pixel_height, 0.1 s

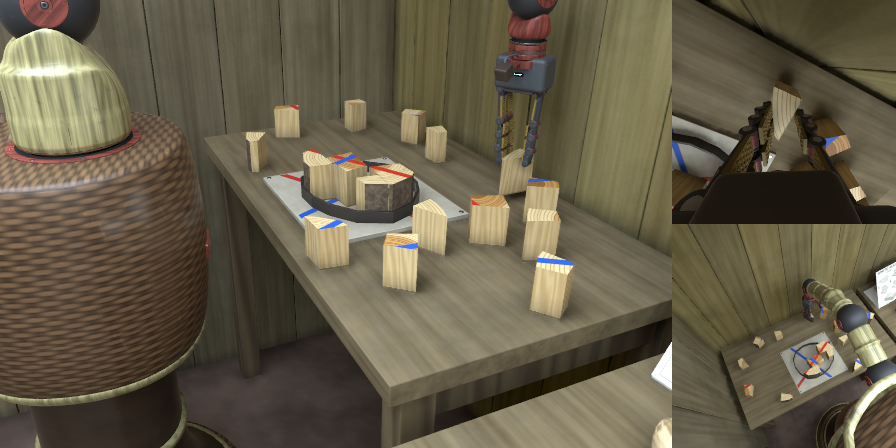R 328 404 1101, 1 100 0, 78 -1 -62, 30. Base. Camera 497, -1 44 90, 100 1 0

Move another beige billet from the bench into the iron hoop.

R510131136500492500496 B500500500
